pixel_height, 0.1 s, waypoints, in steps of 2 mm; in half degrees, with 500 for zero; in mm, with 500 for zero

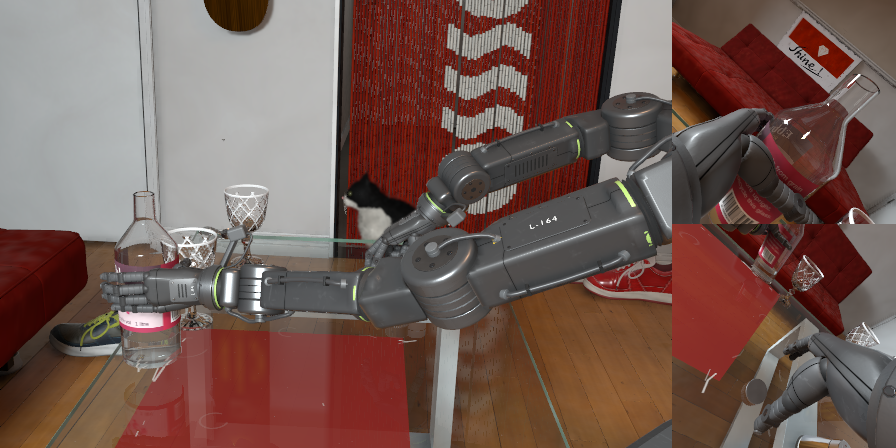R 120 480 1226, 0 100 0, -99 0 17, 81, tips 13 -11 103, 20 89 104, 5 90 105, -8 33 56, -18 32 50. L -276 425 1085, -61 10 79, 79 0 61, 81, tips 12 26 94, 17 -104 95, 3 -105 96, -11 -105 92, -25 -101 74. Camera 933, 1 30 95, 100 -3 0

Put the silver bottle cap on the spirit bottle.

R398277224500499501498t500505501i500492501m500494500r500501500l500500500 L144269254500500500500t500502500i500505504m500506504r500505504l501504504
